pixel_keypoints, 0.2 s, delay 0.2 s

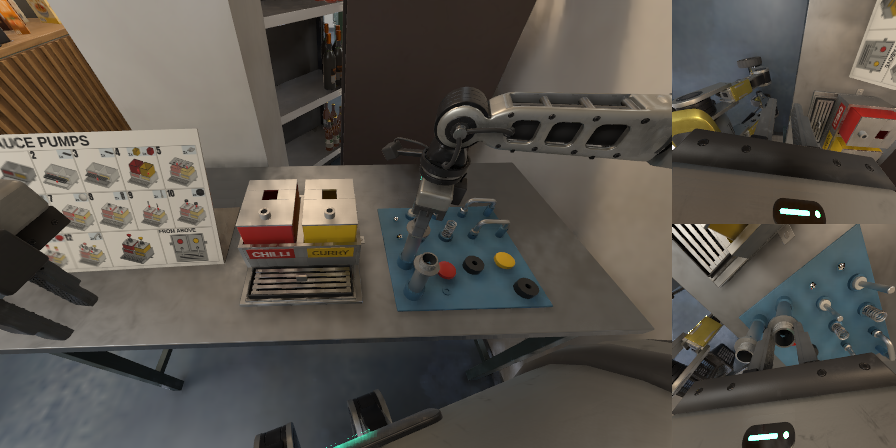R 164 0 479, 0 66 75, 35 -70 62, 27. L -262 86 238, 0 66 75, 10 -75 66, 22. Base. Head -17 49. Camera 1267, 0 -66 -75

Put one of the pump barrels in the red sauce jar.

R612334312586446366587435336 L104515499 B500500500
